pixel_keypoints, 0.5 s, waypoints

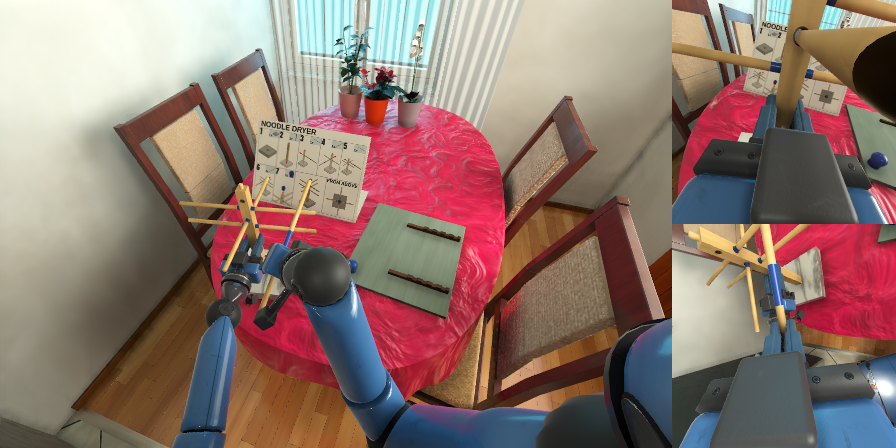R -112 79 601, -42 6 91, 81 47 35, 8. L -219 41 832, 12 -71 69, 99 8 -8, 23. Base. Head -14 45. Camera 782, 0 -71 -70

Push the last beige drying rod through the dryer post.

R388604400364601399375608397 L404577500422522501415521499 B500500500
